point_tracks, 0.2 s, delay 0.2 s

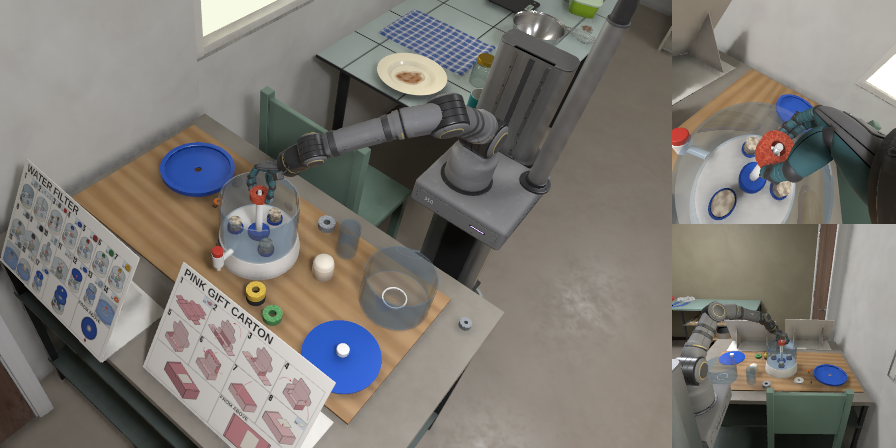R -192 -79 1498, -31 79 53, -68 -57 46, 44, tips 13 8 105, 20 65 105, 5 65 105. Base. Camera 1317, 11 -65 -75
0: (270.5, 150.9, 1.434)
1: (266.7, 198.7, 1.483)
2: (250.8, 184.7, 1.513)
3: (0.013, 0.008, 0.105)
4: (0.020, 0.065, 0.105)
5: (0.005, 0.065, 0.105)
base: (0.000, 0.000, 0.000)

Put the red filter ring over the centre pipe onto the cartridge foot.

0: (269.9, 167.8, 1.476)
1: (264.3, 212.1, 1.529)
2: (252.5, 201.5, 1.551)
3: (0.014, 0.020, 0.104)
4: (0.019, 0.059, 0.104)
5: (0.005, 0.059, 0.104)
